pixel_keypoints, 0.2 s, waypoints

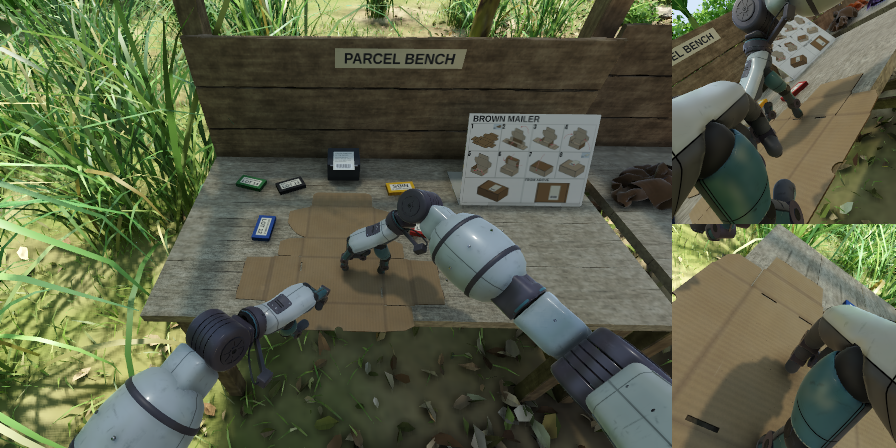R 77 121 911, -1 70 72, -100 -7 5, 52, tips 22 8 154, 21 108 155, 8 54 93. L -56 215 765, 27 42 87, -62 76 -17, 16, tips 24 -33 133, 26 -84 135, 8 -54 93. Base. Head 0 46. Camera 765, 0 -70 -72

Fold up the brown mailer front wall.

R530521500537564500514561500t500501500i500498500m500500501 L456618500470645499481623501t500500500i500500500m500500500 B500500500 E499500
